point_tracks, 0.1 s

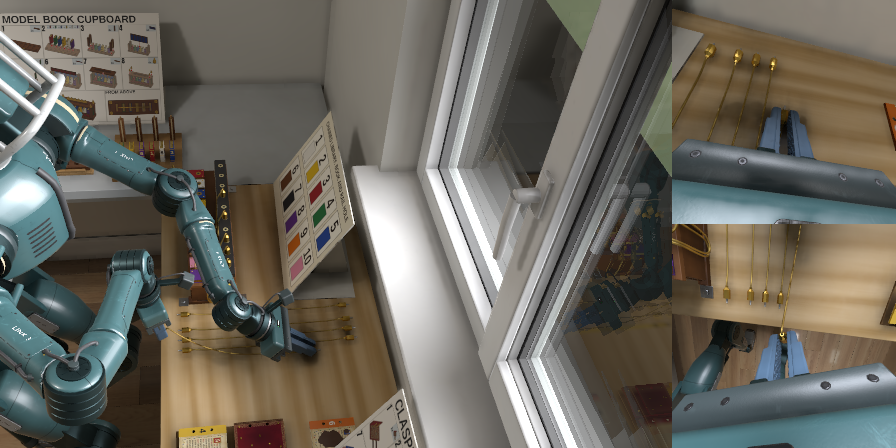R -354 214 1538, 7 65 75, 48 64 -60, 10. L -58 263 1640, 72 42 55, 13 70 -71, 10. Base. Camera 1349, 8 -72 -69
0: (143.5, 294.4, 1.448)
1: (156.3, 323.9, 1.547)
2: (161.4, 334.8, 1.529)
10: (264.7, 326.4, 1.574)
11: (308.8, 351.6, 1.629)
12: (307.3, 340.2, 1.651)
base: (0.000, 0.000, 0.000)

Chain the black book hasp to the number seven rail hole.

0: (143.3, 293.2, 1.446)
1: (157.0, 324.6, 1.542)
2: (160.4, 331.9, 1.530)
10: (264.4, 325.9, 1.573)
11: (308.3, 349.2, 1.632)
12: (307.3, 341.6, 1.646)
